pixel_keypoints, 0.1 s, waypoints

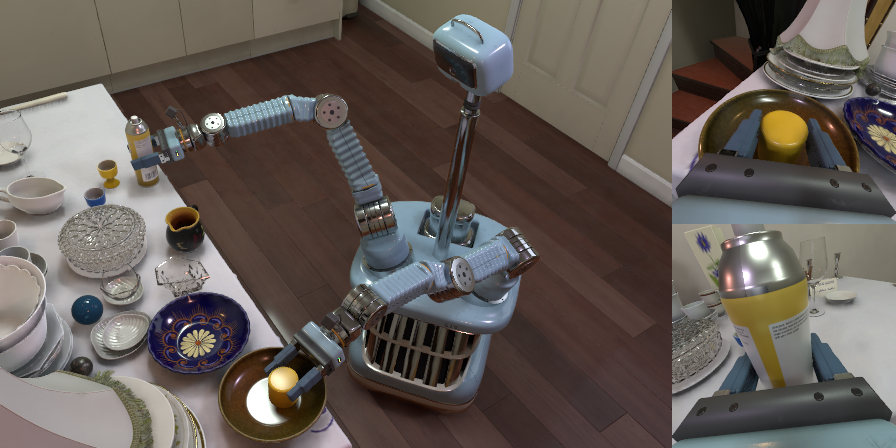R -536 -180 1652, -93 34 -16, -35 -64 68, 65. L -104 305 1199, -73 61 -32, -67 -52 53, 60. Camera 1855, 4 -74 -68

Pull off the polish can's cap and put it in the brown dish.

R343376501302410503297386499 L491671500435716498458751503
